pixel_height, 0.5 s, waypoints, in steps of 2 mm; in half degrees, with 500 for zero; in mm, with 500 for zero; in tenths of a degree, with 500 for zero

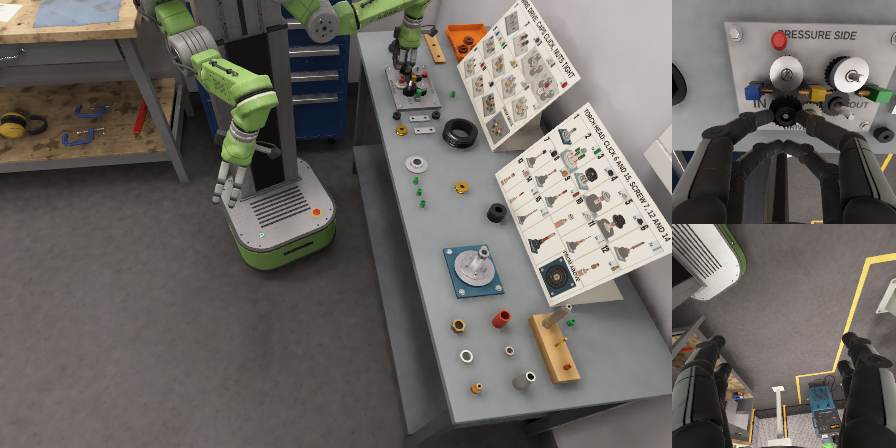R -239 796 655, -37 93 -6, 1 -6 -100, 126, tips 18 -74 147, 18 74 147, -18 74 147, -18 -74 147. L 242 891 1232, -7 100 -1, 11 0 -99, 23, tips 19 19 146, 18 -19 146, -18 -6 141, -18 6 141. Base. Camera 1761, 2 83 55, 100 -2 0

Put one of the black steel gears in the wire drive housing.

R228177482i500500500m500500500r500500500 L400068429500500500485t500485494i500521491m500507497r500493497 B500500500
